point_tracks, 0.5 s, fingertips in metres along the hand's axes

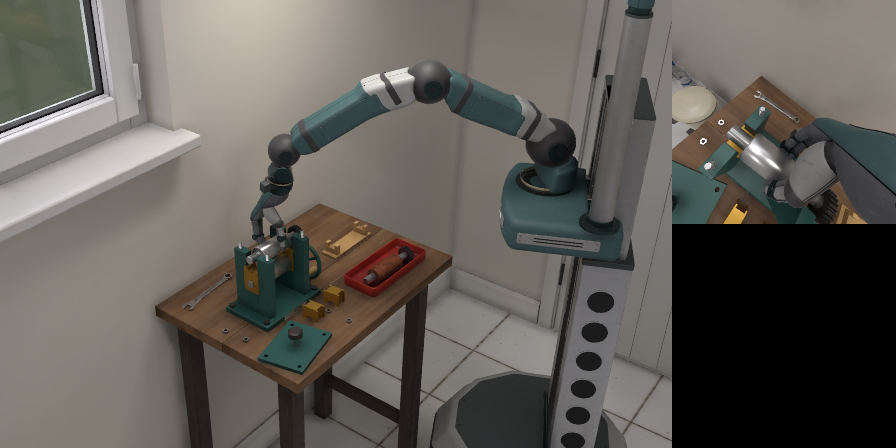R -145 51 2043, 30 95 10, -71 15 69, 35, tips 15 23 124, 24 73 126, 6 73 126. Base. Camera 1266, 0 -85 -52
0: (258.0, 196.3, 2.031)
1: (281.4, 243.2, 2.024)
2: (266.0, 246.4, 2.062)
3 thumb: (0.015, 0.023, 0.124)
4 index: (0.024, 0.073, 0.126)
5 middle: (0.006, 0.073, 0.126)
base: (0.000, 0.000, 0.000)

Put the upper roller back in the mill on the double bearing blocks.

0: (259.7, 197.0, 2.037)
1: (280.6, 244.3, 2.035)
2: (269.6, 246.5, 2.062)
3 thumb: (0.019, 0.051, 0.115)
4 index: (0.022, 0.055, 0.121)
5 middle: (0.006, 0.056, 0.120)
